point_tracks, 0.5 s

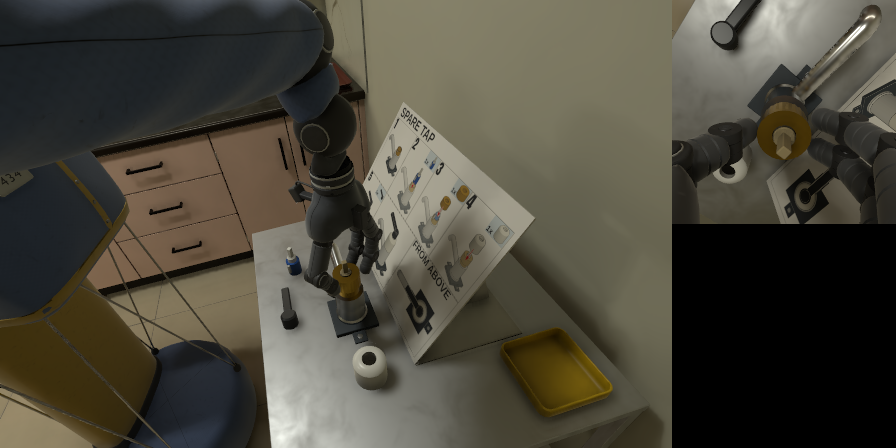R 17 82 598, 11 77 63, 63 -55 55, 46, tips 0 -35 177, 15 33 178, -15 33 178. Base. Camera 561, -12 -76 -63
0: (337.2, 216.1, 0.522)
1: (332.7, 284.4, 0.580)
2: (356.8, 259.9, 0.616)
3: (0.000, -0.035, 0.177)
4: (0.015, 0.033, 0.178)
5: (-0.015, 0.033, 0.178)
base: (0.000, 0.000, 0.000)

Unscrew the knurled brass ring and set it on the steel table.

0: (337.3, 216.2, 0.522)
1: (336.9, 280.3, 0.586)
2: (353.1, 263.7, 0.610)
3: (0.000, -0.028, 0.176)
4: (0.015, 0.027, 0.177)
5: (-0.015, 0.025, 0.178)
